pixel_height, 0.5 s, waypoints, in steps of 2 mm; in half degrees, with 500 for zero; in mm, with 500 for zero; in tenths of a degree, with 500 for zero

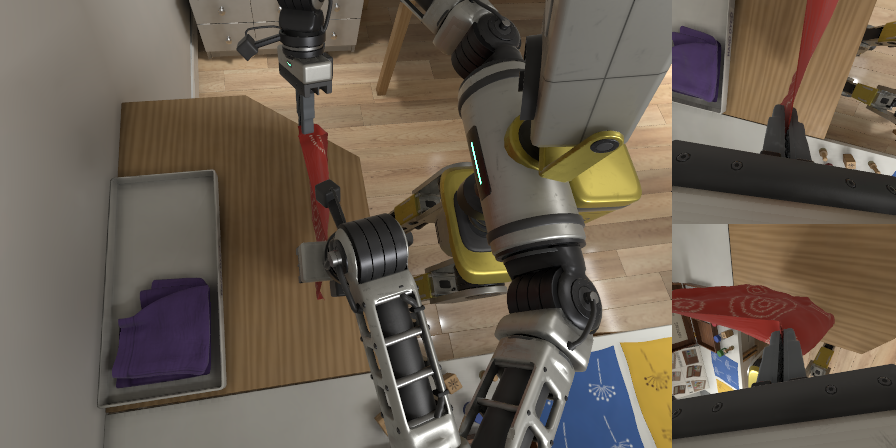R -7 552 372, 5 87 -49, -41 47 78, 3. L 32 551 117, -15 98 11, 98 14 13, 2. Base. Camera 1688, 8 94 32, 100 -8 0

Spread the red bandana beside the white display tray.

R333127564517509493497 L359265564497499489498 B500500500
